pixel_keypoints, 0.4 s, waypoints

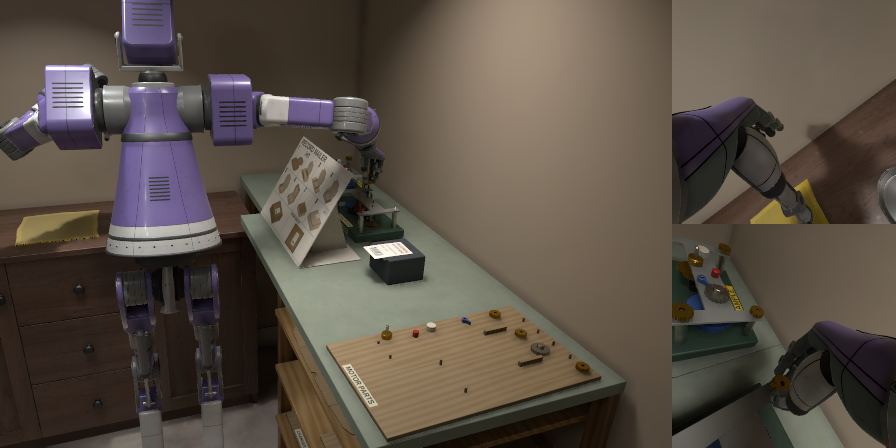R 114 -152 1888, -5 92 40, 56 -30 77, 18, tips 15 30 124, 23 64 125, 6 64 125, -10 43 56. L -763 -305 1848, -4 92 39, 27 39 -88, 96, tips 15 12 123, 21 -106 124, 4 -106 125, -13 -107 122. Base. Camera 725, 4 -92 -39

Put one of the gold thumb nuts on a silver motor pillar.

R534386502530438505534436499t501514496i499493498m501493497r500499500 L269310500 B500500500
